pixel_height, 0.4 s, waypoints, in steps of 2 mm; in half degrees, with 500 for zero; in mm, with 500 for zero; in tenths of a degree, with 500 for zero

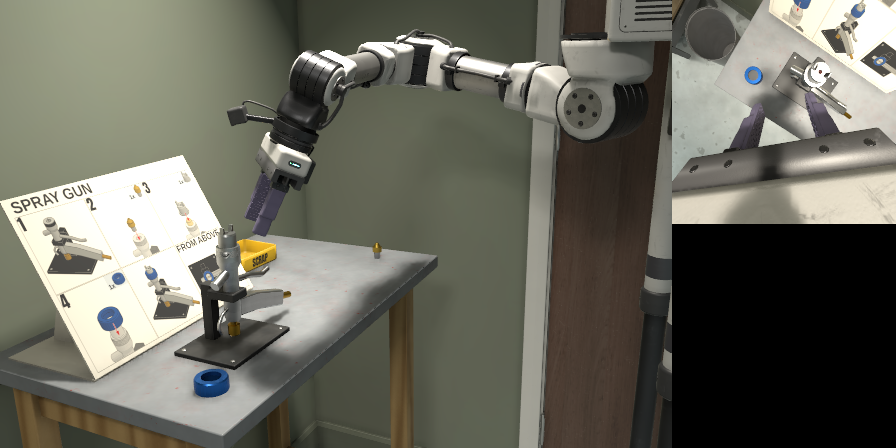R -125 258 982, -43 90 -3, -29 -11 95, 54. Base. Camera 1284, -1 26 96, 100 3 0

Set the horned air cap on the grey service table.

R240211514485527509500 B500500500
